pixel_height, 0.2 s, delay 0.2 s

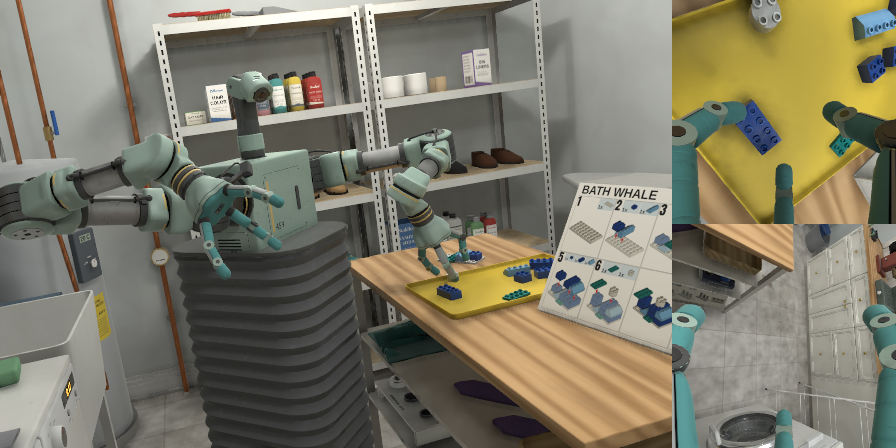R -156 195 963, 69 62 -37, -19 -34 -92, 142, tips 0 -82 147, 71 41 147, -71 41 147. L 233 425 1424, 40 90 18, 82 -43 36, 77, tips 0 47 147, 40 -23 147, -40 -23 147. Base. Camera 501, -3 19 98, 99 13 0

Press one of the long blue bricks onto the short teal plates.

R258238306500500500500 L451266076500500500499t500500500i500500500m500500499 B500500500
